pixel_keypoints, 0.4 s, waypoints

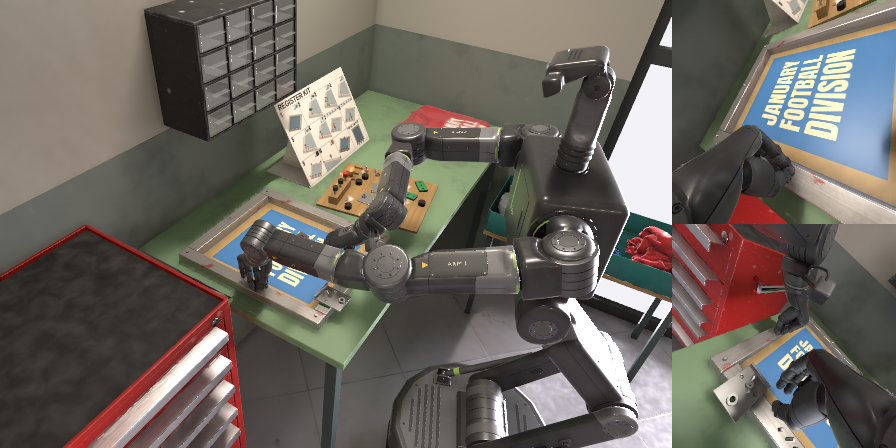R 3 117 1287, -5 80 60, -97 -17 14, 16, tips 15 31 124, 21 62 125, 4 62 125, -13 62 121, -28 65 110. L -188 156 1307, -1 88 48, 33 46 -83, 0, tips 12 -43 123, 21 -45 123, 5 -48 124, -12 -51 122, -28 -88 110. Base. Camera 975, 5 -79 -61

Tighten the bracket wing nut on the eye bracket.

R501516496508570500492577485t500500500i500500500m500501500r500500500l500500500 L425540508429603505427595509t509461475i498518489m500510495r500500500l500501500 B501500500
